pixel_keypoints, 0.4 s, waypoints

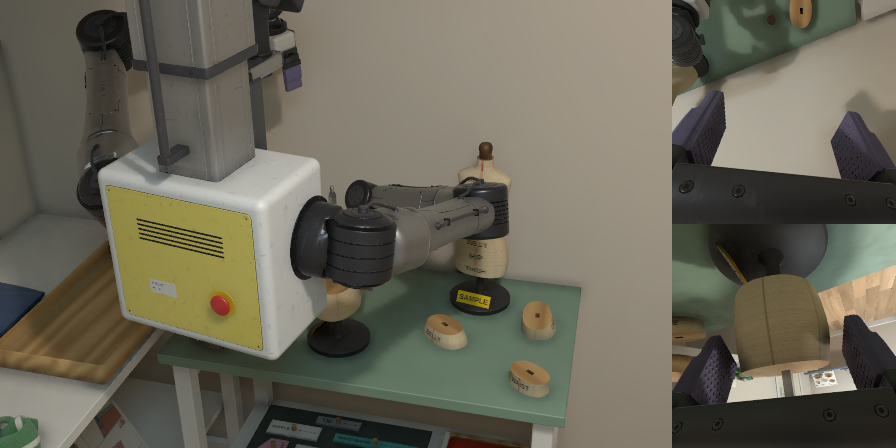R 22 115 1910, -26 97 -3, 82 20 -53, 94. L -122 -308 1912, 11 85 52, -64 -34 69, 94. Base. Camera 1126, -4 -89 -46

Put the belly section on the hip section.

R557484496525546520554578506 L433199500
